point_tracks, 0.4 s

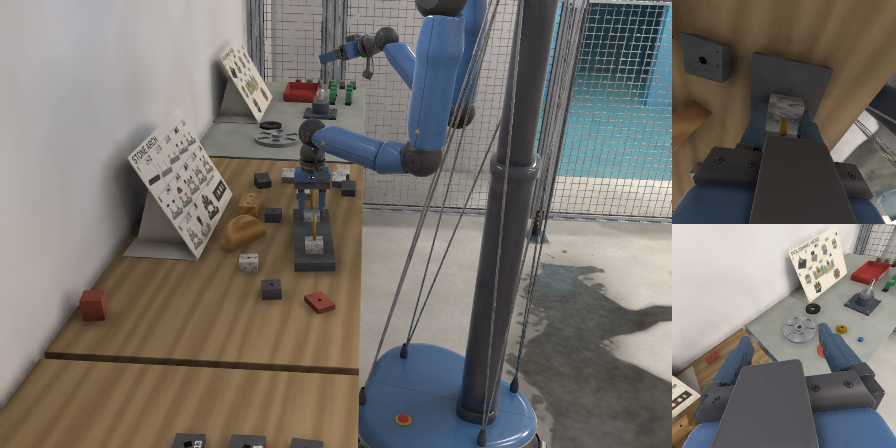R -7 -546 2142, -73 6 68, 64 -31 71, 94. L -67 -37 1806, -3 90 43, 100 0 7, 43. Base. Camera 796, 3 -90 -43
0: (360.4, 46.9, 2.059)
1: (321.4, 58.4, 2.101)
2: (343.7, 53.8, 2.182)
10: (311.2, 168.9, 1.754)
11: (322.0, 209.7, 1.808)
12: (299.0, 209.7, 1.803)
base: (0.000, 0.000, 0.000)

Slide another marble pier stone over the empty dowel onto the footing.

10: (311.3, 169.2, 1.754)
11: (326.0, 210.0, 1.809)
12: (295.0, 210.0, 1.803)
